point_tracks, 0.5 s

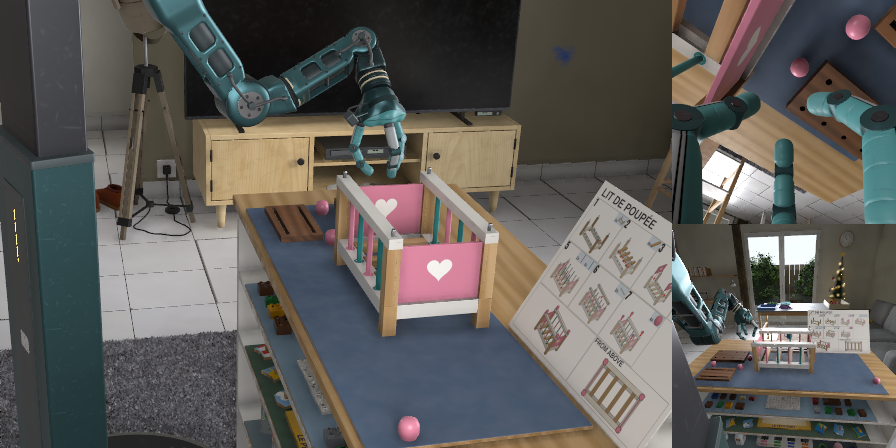R 97 -113 1985, 10 94 31, -34 -26 90, 46, tips 0 -31 152, 27 16 152, -28 16 152. Base. Camera 795, 4 -93 -36
0: (378.6, 107.0, 1.947)
1: (390.2, 169.8, 1.955)
2: (377.3, 162.7, 2.015)
3: (0.000, -0.031, 0.152)
4: (0.027, 0.016, 0.152)
5: (-0.028, 0.016, 0.152)
base: (0.000, 0.000, 0.000)

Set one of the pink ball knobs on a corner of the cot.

0: (371.5, 155.3, 1.988)
1: (384.0, 216.5, 1.995)
2: (374.2, 207.9, 2.057)
3: (0.000, -0.032, 0.152)
4: (0.027, 0.016, 0.153)
